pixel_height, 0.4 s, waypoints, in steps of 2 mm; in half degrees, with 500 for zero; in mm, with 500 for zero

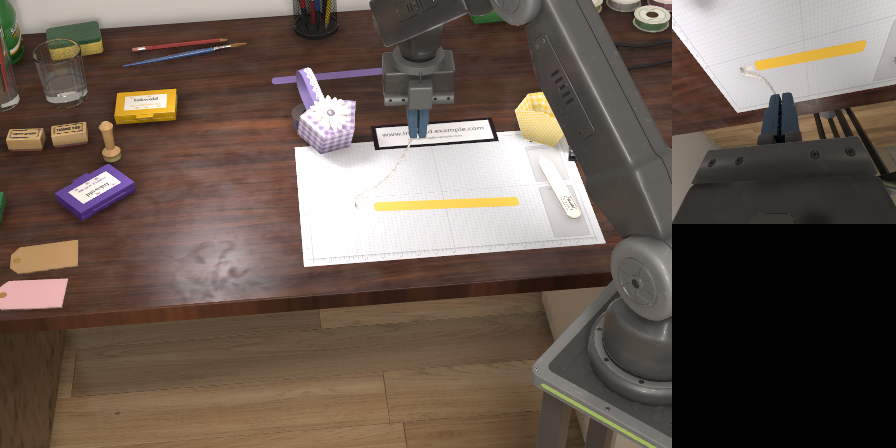R 80 937 1278, -1 100 0, 100 1 2, 2. Camera 1838, -2 66 75, 100 4 0

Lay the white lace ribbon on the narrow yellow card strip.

R478170405500500500499
